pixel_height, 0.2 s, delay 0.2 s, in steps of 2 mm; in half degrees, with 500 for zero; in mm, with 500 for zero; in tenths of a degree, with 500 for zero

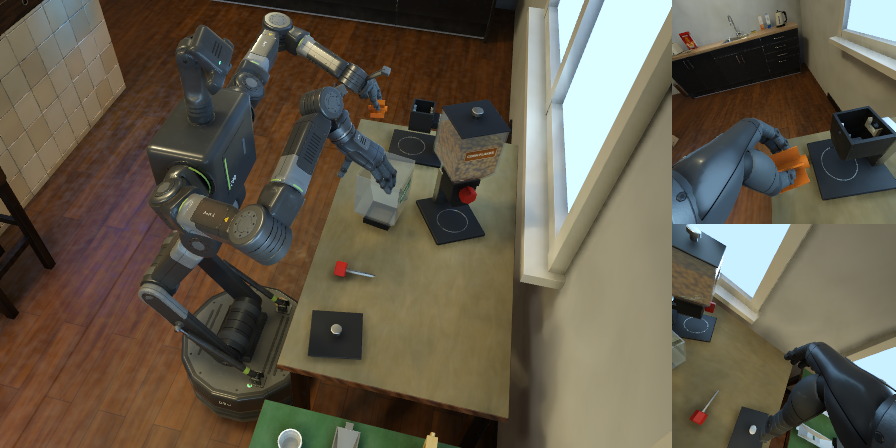R 88 895 931, 0 100 0, 97 0 -24, 96, tips 15 -12 123, 21 106 124, 4 106 125, -13 107 122, -28 104 102. L 169 1155 1568, 40 92 -1, -4 0 -100, 17, tips 14 -30 124, 23 -64 125, 6 -60 125, -10 -43 56, -22 -42 51. Base. Camera 2193, 2 75 66, 100 -2 0

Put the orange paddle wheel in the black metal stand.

R365177649500500500500 L398092541504511498485t500494499i500504499m500503499r500500500l500500500 B500500500
